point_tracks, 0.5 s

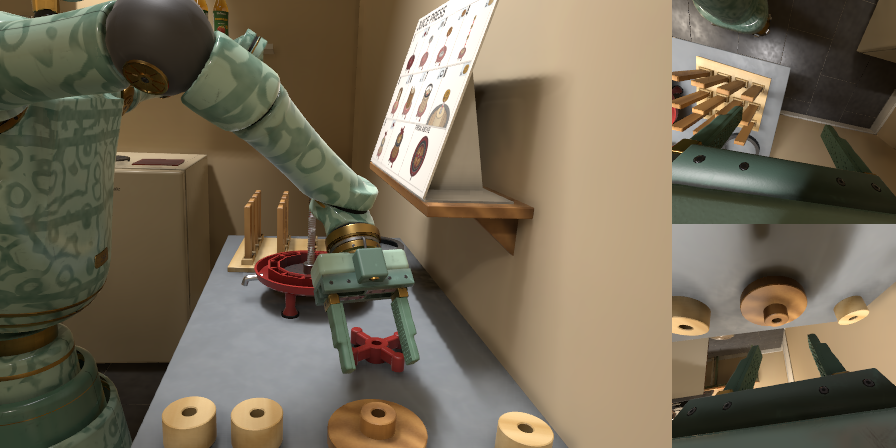R 48 147 530, 18 86 -47, 95 -4 30, 65. L -222 -234 1241, -4 97 24, -10 -25 96, 110. Base. Camera 362, 4 -97 -24
0: (356.2, 258.3, 0.587)
1: (342.2, 360.3, 0.518)
2: (413.0, 350.9, 0.543)
10: (249.3, 84.7, 1.212)
11: (251.3, 131.3, 1.304)
12: (247.5, 134.6, 1.178)
base: (0.000, 0.000, 0.000)

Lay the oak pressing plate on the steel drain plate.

0: (355.8, 273.4, 0.592)
1: (341.1, 376.2, 0.523)
2: (411.7, 366.6, 0.547)
10: (249.2, 84.7, 1.212)
11: (251.2, 131.3, 1.304)
12: (247.3, 134.6, 1.178)
